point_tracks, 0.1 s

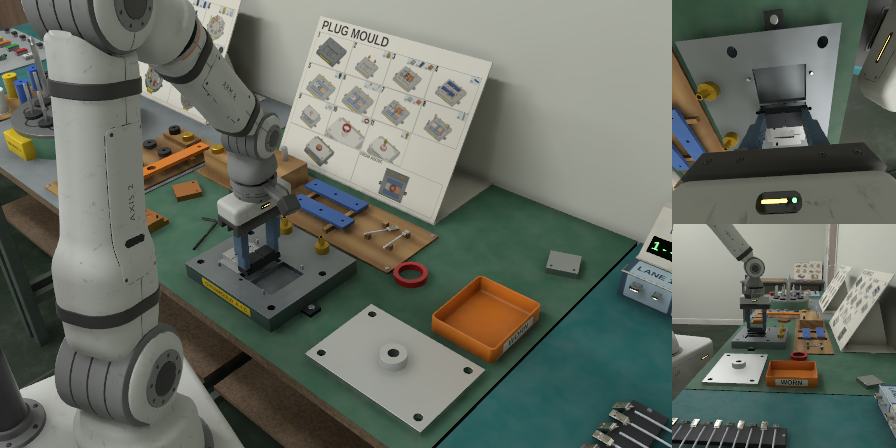R -125 46 1135, -2 79 61, -70 43 -58, 50. Camera 729, -4 -83 -56
0: (253.5, 190.6, 1.062)
1: (273.5, 242.2, 1.155)
2: (240.6, 261.6, 1.115)

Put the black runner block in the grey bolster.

0: (254.3, 195.0, 1.066)
1: (271.9, 247.4, 1.156)
2: (243.8, 264.1, 1.121)
